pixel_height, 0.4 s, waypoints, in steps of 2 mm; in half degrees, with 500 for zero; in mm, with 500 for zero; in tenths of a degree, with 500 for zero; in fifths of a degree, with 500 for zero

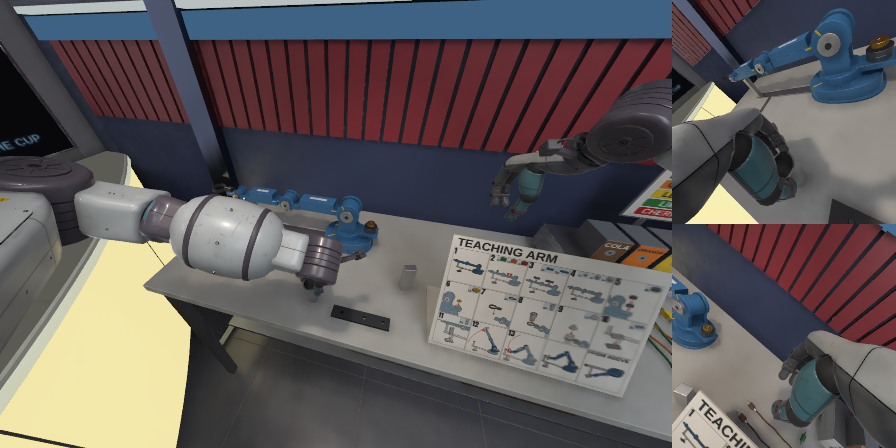R 411 309 449, 0 100 0, 7 0 100, 37, tips 21 29 153, 30 86 154, 5 87 154. L -70 552 406, 0 100 0, 50 0 -87, 43, tips 21 -26 153, 30 -90 154, 6 -90 154. Base. Head 3 39. Camera 1481, 0 63 78, 100 0 0

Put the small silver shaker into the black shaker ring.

R504205586500500500501t500500500i500500500m500500500 L308273478500500500485t501482496i499512498m500507498 B500500500
